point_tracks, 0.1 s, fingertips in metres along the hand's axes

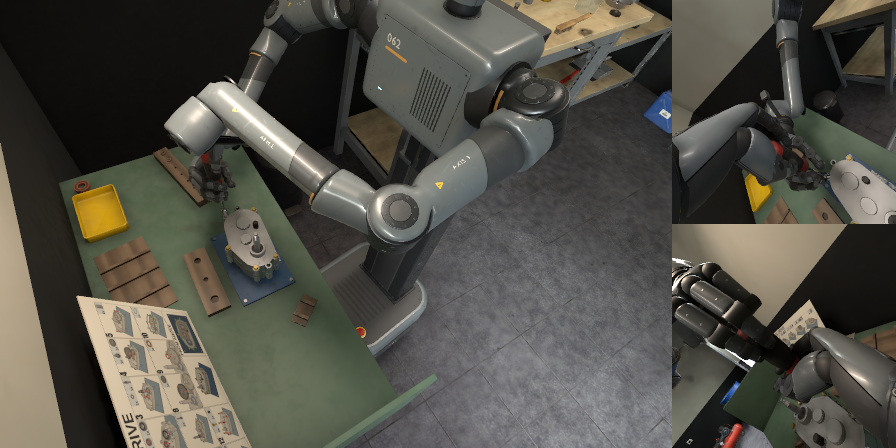R -249 -86 909, 76 58 -30, -64 59 -49, 5, tips 17 36 123, 24 57 124, 6 57 124, -14 58 121. L -260 -135 867, -12 55 82, 23 82 -52, 22, tips 18 -27 123, 25 -64 124, 6 -67 125, -13 -40 65. Base. Camera 1807, 10 -57 -82
0: (189.8, 156.8, 0.946)
1: (228.6, 181.8, 0.915)
2: (220.2, 187.7, 0.903)
3 thumb: (0.017, 0.036, 0.123)
4 index: (0.024, 0.057, 0.124)
5 middle: (0.006, 0.057, 0.124)
6 ring: (-0.014, 0.058, 0.121)
10: (206.2, 117.3, 0.768)
11: (214.8, 167.5, 0.856)
12: (213.3, 153.1, 0.878)
13 thumb: (0.018, -0.027, 0.123)
14 index: (0.025, -0.064, 0.124)
15 middle: (0.006, -0.067, 0.125)
16 ring: (-0.013, -0.040, 0.065)
base: (0.000, 0.000, 0.000)

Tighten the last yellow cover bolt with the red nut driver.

0: (190.3, 156.7, 0.947)
1: (228.9, 181.9, 0.917)
2: (220.7, 187.6, 0.905)
4 index: (0.025, 0.055, 0.124)
10: (205.7, 118.6, 0.770)
11: (213.7, 165.8, 0.862)
12: (214.6, 156.6, 0.876)
13 thumb: (0.017, -0.031, 0.123)
14 index: (0.025, -0.063, 0.124)
15 middle: (0.006, -0.064, 0.124)
